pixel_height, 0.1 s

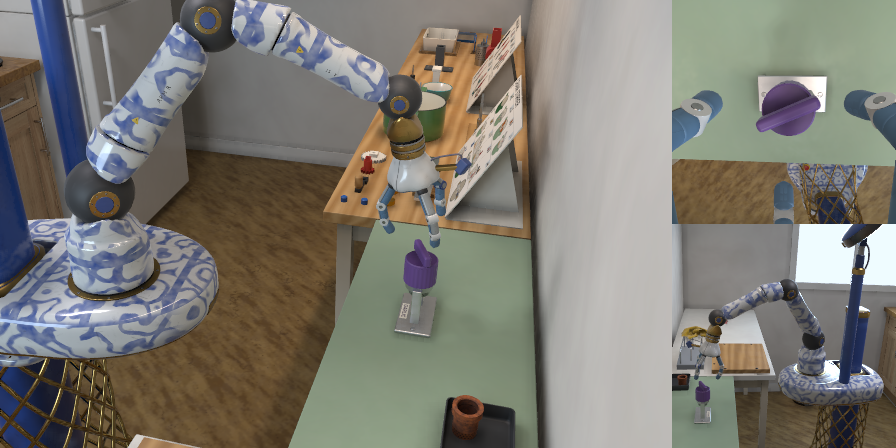R 169 599 1056, 23 97 2, -68 17 -71, 102, tips 0 -59 147, 51 29 147, -51 29 147. Camera 808, 1 49 87, 100 -2 0

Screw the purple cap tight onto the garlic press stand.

R406209241502500480508t500496500i503502500m496502500
